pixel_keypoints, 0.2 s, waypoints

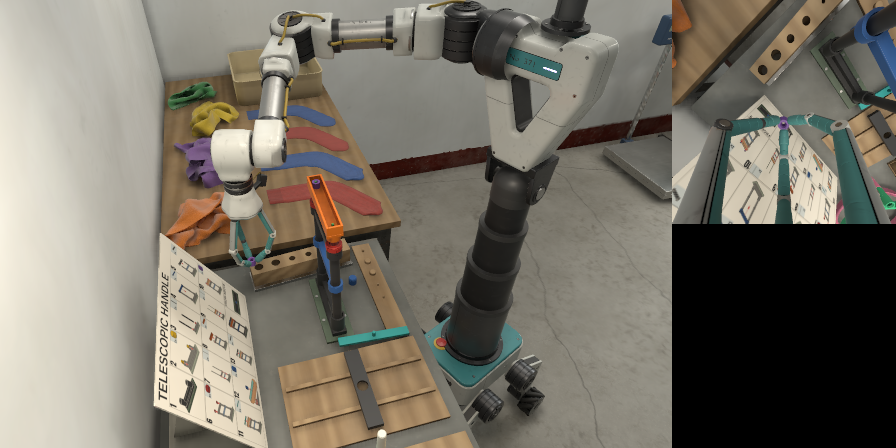R -196 80 1090, 1 76 65, 58 52 -63, 13, tips 0 -13 199, 11 6 199, -12 7 199. Base. Camera 951, -2 -76 -65

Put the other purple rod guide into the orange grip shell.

R410462459416522459420529466t500504499i494497498m506497498 B500500500
